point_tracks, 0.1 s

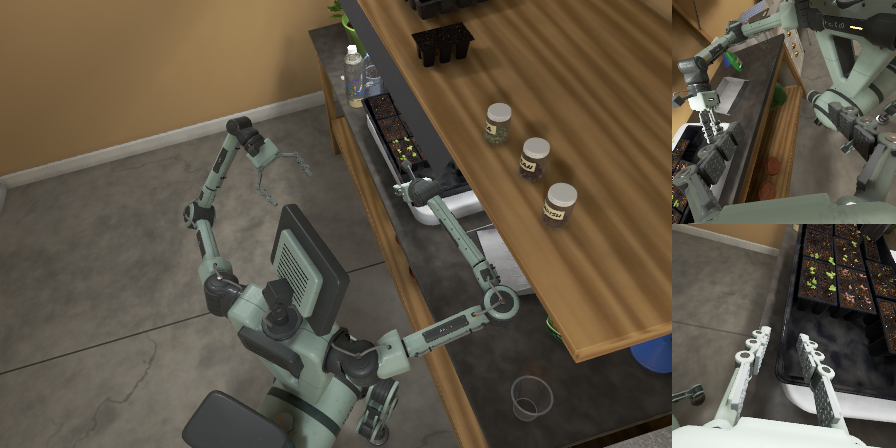R 218 -116 1581, -11 -14 98, 96 -27 7, 42. L -120 -94 1447, 64 77 -3, -77 64 -6, 116. Camera 1301, -12 -62 -77
0: (415.0, 188.8, 1.463)
1: (395.5, 188.4, 1.579)
2: (414.3, 183.2, 1.583)
10: (266.1, 158.0, 1.450)
11: (274.4, 205.2, 1.442)
12: (311.2, 175.0, 1.451)

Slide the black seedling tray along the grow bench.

0: (415.0, 190.4, 1.469)
1: (395.6, 189.9, 1.585)
2: (414.3, 184.7, 1.589)
10: (266.0, 158.0, 1.450)
11: (274.4, 205.2, 1.442)
12: (311.2, 175.0, 1.451)
